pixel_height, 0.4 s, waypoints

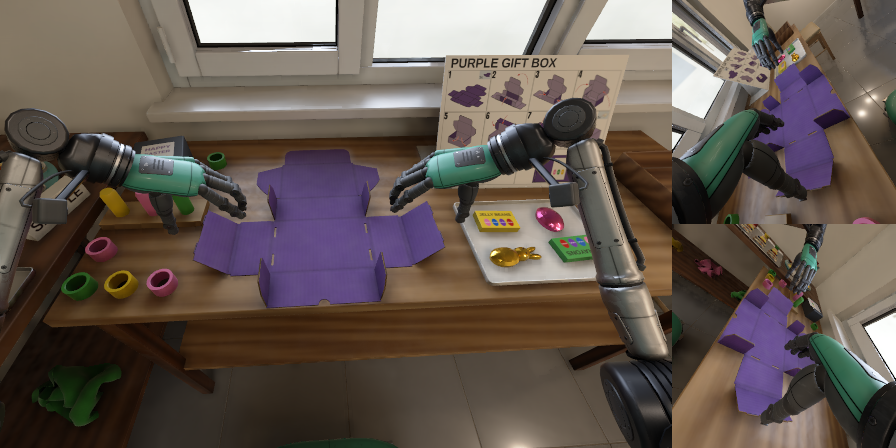R 166 368 352, -12 99 11, -98 -14 13, 96, tips 15 -12 123, 21 105 124, 4 107 125, -13 107 122, -28 104 103. L -216 368 329, 11 99 11, -96 14 -25, 96, tips 15 12 123, 21 -104 125, 4 -106 125, -13 -107 122, -27 -101 104. Base. Head -3 40. Camera 501, 1 75 66, 100 -1 0

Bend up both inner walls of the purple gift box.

R407204138497502498494t500511502i500490502m500493500r500493500l500495503 L202219130498487491494t500489501i500506500m500507500r500506500l500507503 B500500500
